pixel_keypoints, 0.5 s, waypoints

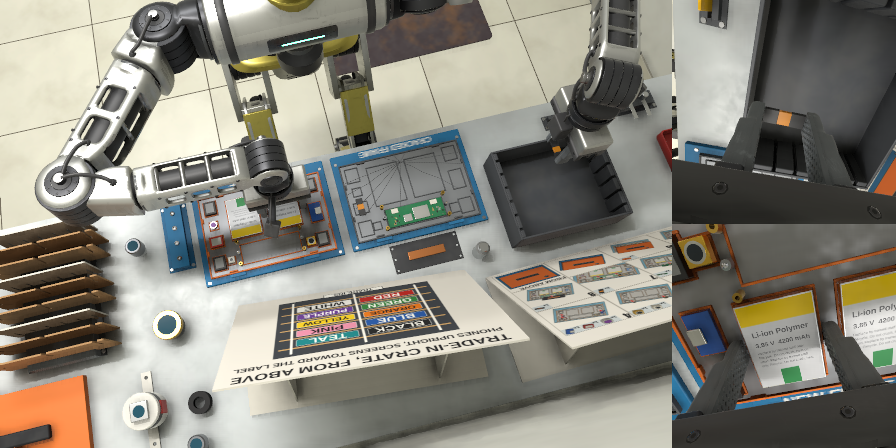R -101 -33 1034, 2 29 96, -97 23 -5, 64. L 392 -135 963, 2 29 96, 24 93 -29, 33. Base. Camera 989, -2 -29 -96

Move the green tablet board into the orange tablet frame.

R440432480470460482425475482 L748335500724402500716366499 B500500500
